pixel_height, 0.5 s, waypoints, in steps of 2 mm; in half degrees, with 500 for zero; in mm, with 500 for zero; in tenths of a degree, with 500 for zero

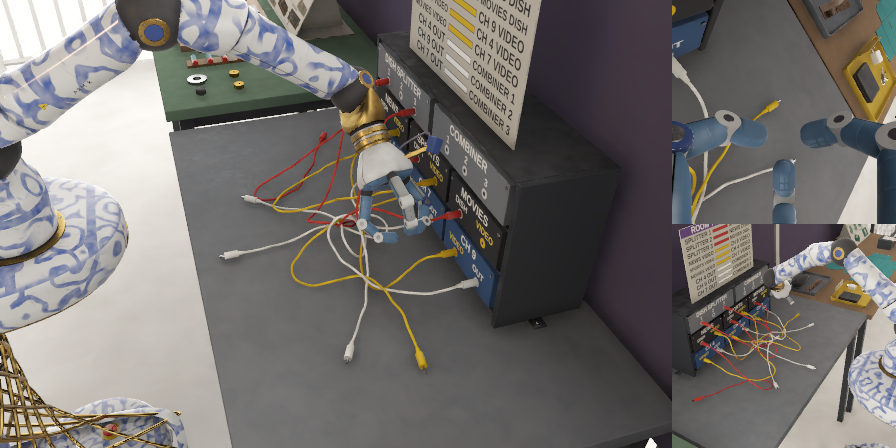R 107 635 803, 34 67 -67, -75 -24 -62, 29, tips 0 -22 133, 19 11 133, -20 11 133. Base. Camera 1628, 0 60 80, 100 1 0

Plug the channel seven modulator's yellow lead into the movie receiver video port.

R416342427523516525500t500500500i500500500m500500500
